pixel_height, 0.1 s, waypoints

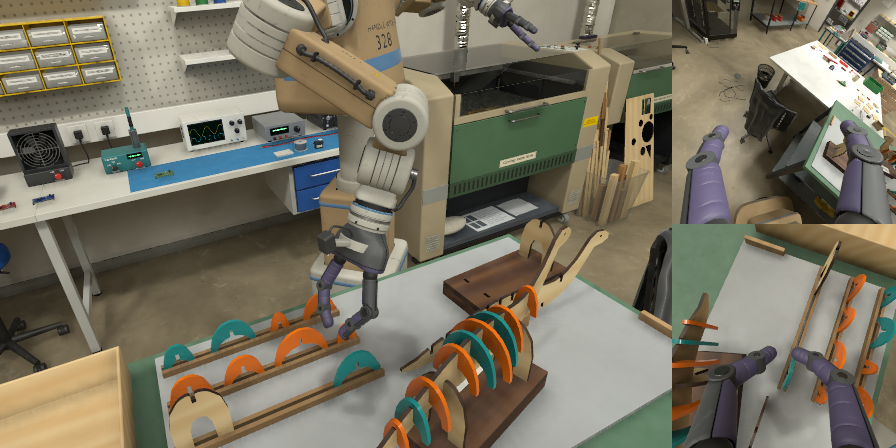R -24 438 492, -33 89 -31, -68 0 73, 16, tips 0 -17 146, 0 16 147. L 530 181 1306, 61 52 -60, -42 -43 -80, 126, tips 0 75 146, 0 -74 147. Base. Camera 619, -3 49 87, 100 6 0

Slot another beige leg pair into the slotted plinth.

R282335182500522500501t500500500i500501500 L533038438500500500500 B500500500
